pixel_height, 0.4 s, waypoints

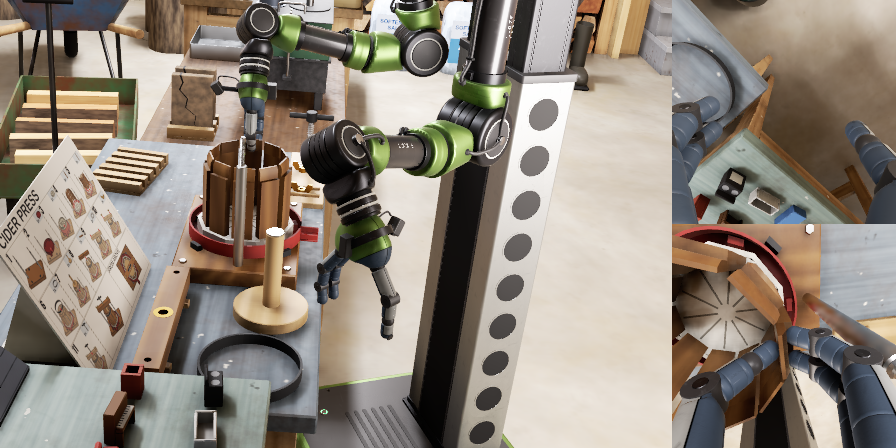R -114 700 1760, 1 99 12, 0 -12 99, 5, tips 0 -12 145, 12 10 146, -12 10 147. L 89 703 1142, 1 100 1, 69 0 -73, 105, tips 0 62 146, 12 -60 147, -12 -60 147. Base. Camera 905, 4 44 90, 100 -8 0

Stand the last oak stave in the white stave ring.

R241123241501502497506t500498500i500504500m500504500 L324307157501574500467t500482500i500518500m500518500 B500500500
